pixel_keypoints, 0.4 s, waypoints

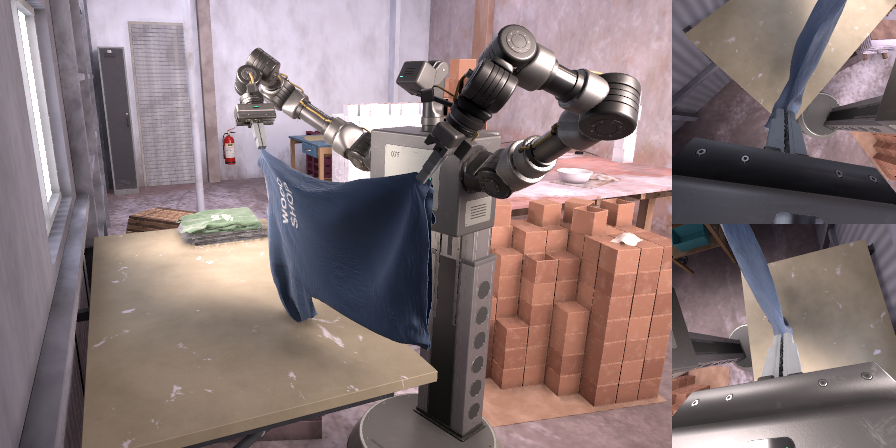R -212 -227 1490, 24 93 -28, -91 11 -40, 2. L 175 -95 1033, -45 70 55, 59 -23 77, 3. Base. Camera 1467, 0 -96 -27

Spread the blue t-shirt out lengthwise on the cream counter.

R415324505426378504421379506 L626354495592425493587427497 B500500500
